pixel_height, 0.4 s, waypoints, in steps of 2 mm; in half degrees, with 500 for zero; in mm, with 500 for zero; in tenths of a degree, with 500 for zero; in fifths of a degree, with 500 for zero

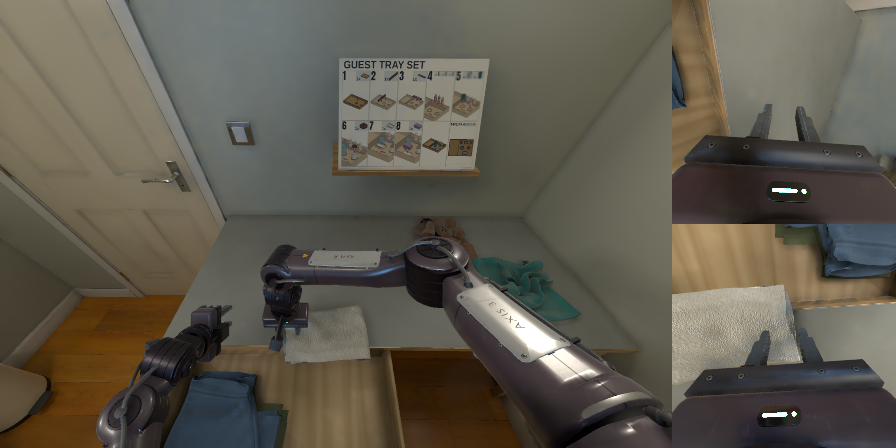R -134 660 260, -8 100 0, -100 -8 -3, 40. L -299 607 275, 0 70 71, 0 -71 70, 34. Base. Head 0 43. Camera 1516, 0 68 73, 100 0 0

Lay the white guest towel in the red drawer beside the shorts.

R285323446500500503500 L226316454500500500500 B500500500
